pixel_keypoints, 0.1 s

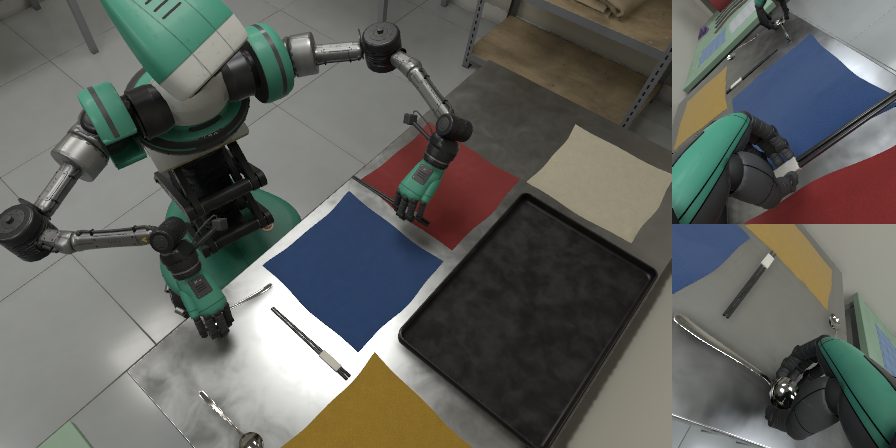R -256 199 1103, -8 63 77, 66 61 -43, 36, tips 16 22 124, 21 71 125, 4 76 125, -13 72 122, -28 71 109. L 169 -39 1222, -1 57 82, 68 -60 43, 13, tips 16 -34 123, 21 -63 125, 4 -63 125, -12 -61 122, -28 -61 109. Base. Camera 1042, 0 -57 -82

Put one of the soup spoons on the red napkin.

R374591495374625493386645498t500510498i500496499m500494499r499500500l500500500 L576425500572471498567478503t500493498i500505499m500501499r500501500l500500500
